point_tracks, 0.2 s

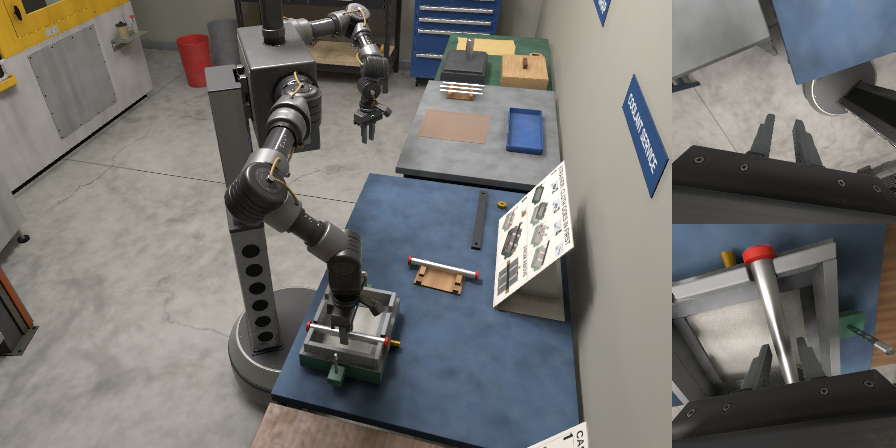R 27 279 1305, 3 79 62, -27 60 -75, 35. L 124 -332 1990, 2 78 62, -75 42 -51, 26. Base. Camera 1954, -3 -79 -62
0: (344.9, 299.7, 1.231)
1: (348.5, 324.2, 1.326)
2: (342.9, 340.7, 1.285)
10: (367.4, 109.1, 1.916)
11: (362.6, 139.6, 1.979)
12: (371.2, 135.5, 2.002)
base: (0.000, 0.000, 0.000)

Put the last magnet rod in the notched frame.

0: (345.1, 296.2, 1.225)
1: (348.7, 321.1, 1.320)
2: (343.0, 337.6, 1.278)
10: (367.5, 109.1, 1.916)
11: (362.7, 139.6, 1.979)
12: (371.3, 135.5, 2.002)
